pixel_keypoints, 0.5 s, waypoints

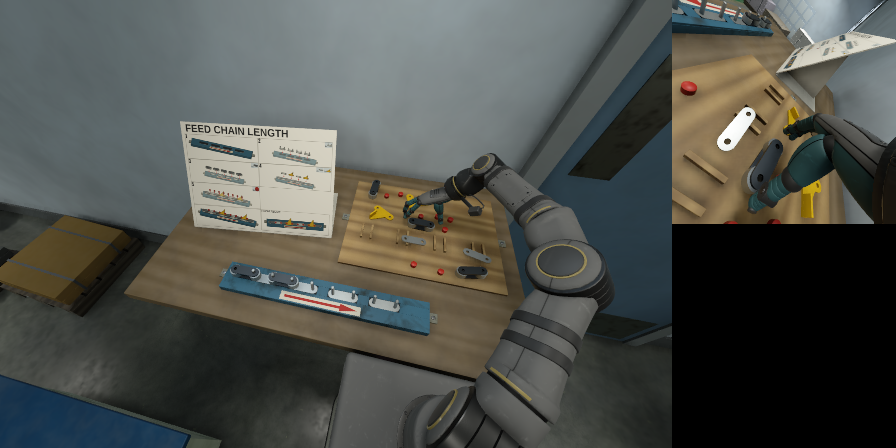R 254 -18 788, 0 64 77, -96 -22 18, 81, tips 13 -11 103, 20 89 104, 5 90 105. Base. Head 13 50. Camera 1504, 0 -64 -77

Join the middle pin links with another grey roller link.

R595454522599502521568492519t499509501i500492501m500491500 B500500500
